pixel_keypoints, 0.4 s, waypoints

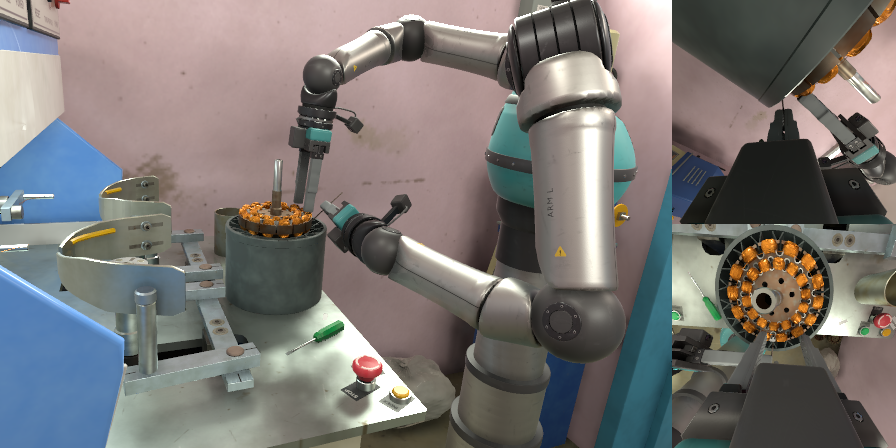R -60 -43 909, -16 95 25, -37 -29 88, 50. L -14 -28 902, -37 -29 88, -57 -68 -47, 1. Camera 1218, 8 -96 -29

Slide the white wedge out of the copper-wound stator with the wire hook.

R476372501473476498461460504 L518503499489470500494479498
